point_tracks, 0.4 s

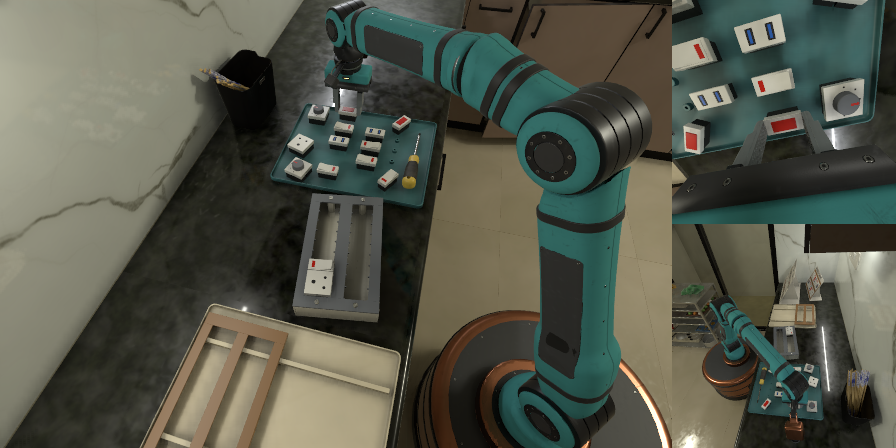R 33 -313 993, 3 57 82, -96 -20 17, 49. Base. Camera 692, -3 -57 -82
0: (347.4, 66.4, 0.895)
1: (359.7, 109.2, 0.987)
2: (335.1, 105.4, 0.999)
base: (0.000, 0.000, 0.000)

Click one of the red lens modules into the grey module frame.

0: (344.2, 55.3, 0.800)
1: (356.2, 103.3, 0.894)
2: (332.8, 100.0, 0.903)
